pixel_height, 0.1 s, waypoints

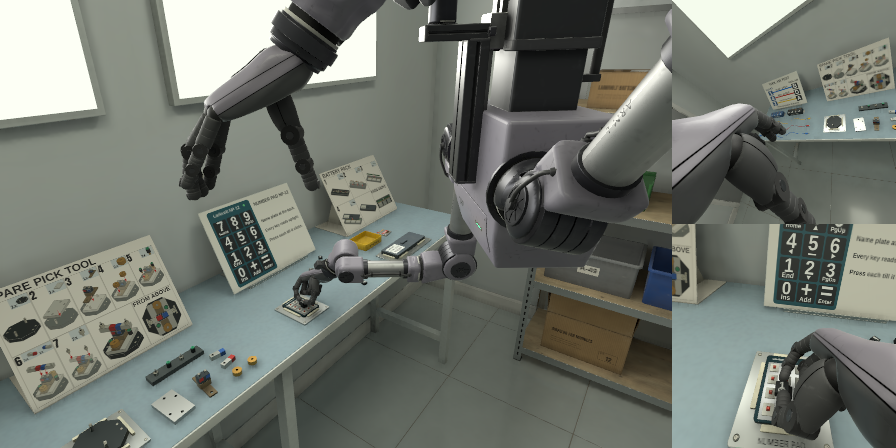R -129 729 1091, -33 88 -34, -62 7 78, 4, tips 15 32 108, 22 58 110, 5 44 66, -12 42 59, -27 39 53. L -90 128 429, 0 100 0, 100 0 -4, 96, tips 15 12 123, 26 -105 124, 5 -106 125, -16 -106 122, -40 -102 103. Base. Camera 759, -1 39 92, 100 3 0

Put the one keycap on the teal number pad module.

R299305028504500504496t501504499i500496498m500500500r500500500l500500500 L257180631 B500499500
